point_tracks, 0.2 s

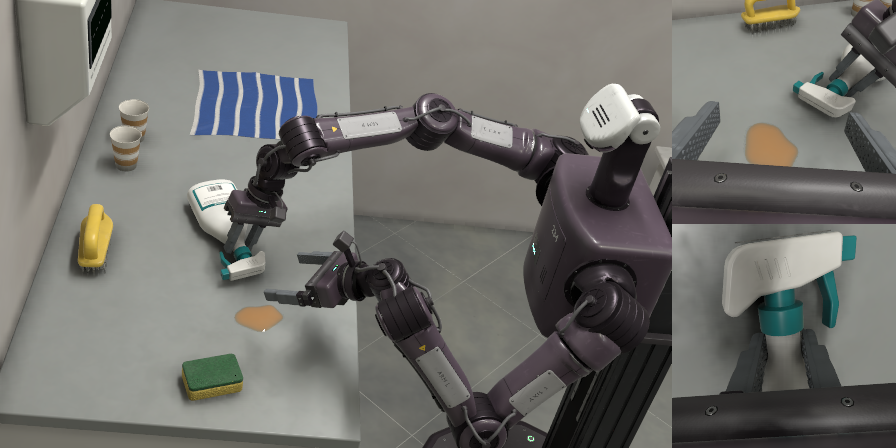R -196 46 1871, -41 79 45, -81 -10 -57, 30. L -86 94 1683, -85 -3 52, 46 -52 73, 110. Camera 1249, 13 -77 -62
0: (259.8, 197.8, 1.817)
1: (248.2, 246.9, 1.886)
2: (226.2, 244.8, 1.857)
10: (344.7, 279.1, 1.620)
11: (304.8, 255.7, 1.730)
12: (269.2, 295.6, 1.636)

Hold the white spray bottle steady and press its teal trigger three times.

0: (259.8, 188.9, 1.816)
1: (248.2, 240.4, 1.877)
2: (228.2, 237.6, 1.854)
10: (344.8, 278.9, 1.620)
11: (304.9, 255.4, 1.730)
12: (269.3, 295.4, 1.636)
